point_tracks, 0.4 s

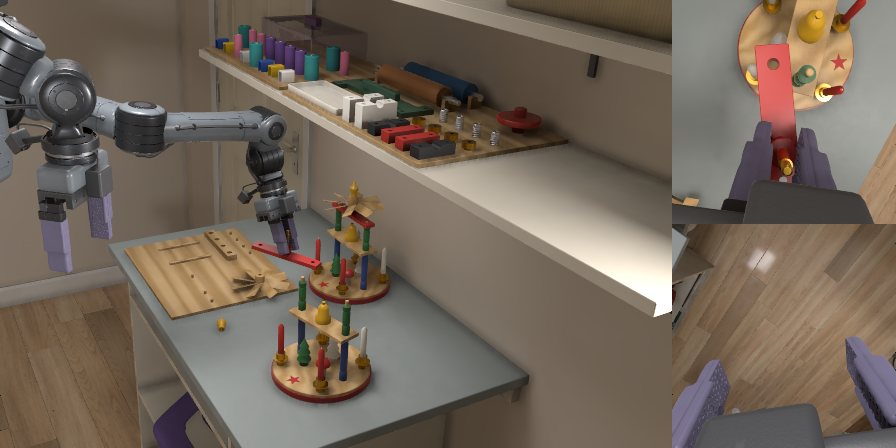R -339 28 1034, -4 91 41, -23 39 -89, 94. L -110 53 1771, 24 96 14, -67 27 -69, 21. Base. Camera 1043, 4 -91 -41
0: (71.6, 159.1, 0.985)
1: (101.9, 227.3, 1.085)
2: (57.1, 262.7, 0.983)
10: (273.7, 195.2, 1.755)
11: (280.5, 248.5, 1.757)
12: (293.3, 243.4, 1.785)
base: (0.000, 0.000, 0.000)

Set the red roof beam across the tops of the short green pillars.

0: (71.5, 159.0, 0.985)
1: (101.8, 227.3, 1.085)
2: (57.0, 262.7, 0.983)
10: (299.5, 203.2, 1.697)
11: (303.4, 258.5, 1.694)
12: (317.8, 254.8, 1.713)
